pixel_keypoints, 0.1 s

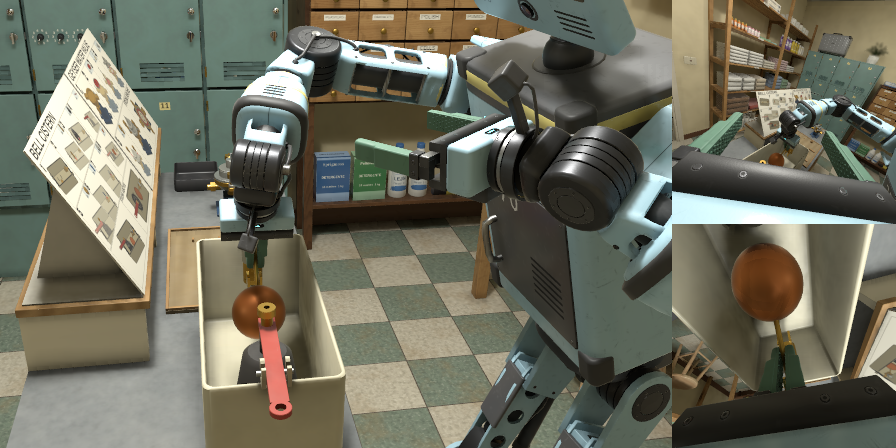R -132 57 1217, -10 68 73, -98 4 -17, 6. L 72 -94 786, -73 -26 63, 68 -34 65, 110. Base. Camera 798, 3 -90 -44

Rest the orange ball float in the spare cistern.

R421497510426569509413570509 L665401500 B500500500
